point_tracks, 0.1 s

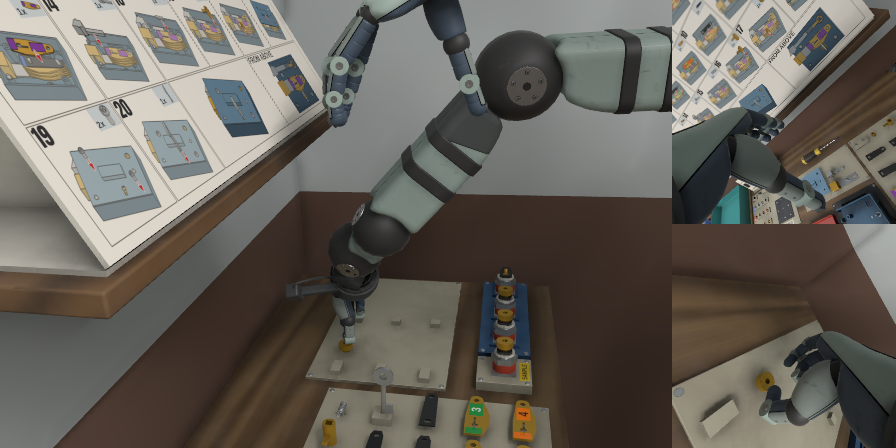R 16 164 973, 7 93 35, -9 -34 94, 17, tips 14 19 90, 14 60 91, 5 36 62, -9 33 55. L 53 -86 477, 6 94 34, 99 -3 -10, 81, tips 13 10 103, 18 -89 104, 3 -89 105, -11 -90 102. Base. Camera 1320, -6 -94 -34
0: (340.4, 259.3, 0.932)
1: (346.8, 339.4, 0.956)
2: (344.2, 326.9, 0.991)
3: (0.014, 0.019, 0.090)
4: (0.014, 0.060, 0.091)
5: (0.005, 0.036, 0.062)
6: (-0.009, 0.033, 0.055)
10: (402.9, -75.1, 0.436)
11: (477.0, 101.5, 0.472)
12: (338.4, 107.8, 0.483)
13: (0.013, 0.010, 0.103)
14: (0.018, -0.089, 0.104)
15: (0.003, -0.089, 0.105)
16: (-0.011, -0.090, 0.102)
base: (0.000, 0.000, 0.000)

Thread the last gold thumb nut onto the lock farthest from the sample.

0: (340.9, 258.9, 0.933)
1: (347.0, 339.2, 0.956)
2: (344.3, 326.8, 0.991)
3: (0.014, 0.019, 0.091)
4: (0.014, 0.061, 0.091)
5: (0.005, 0.037, 0.062)
10: (403.7, -75.6, 0.436)
11: (477.9, 101.1, 0.472)
12: (339.2, 107.5, 0.482)
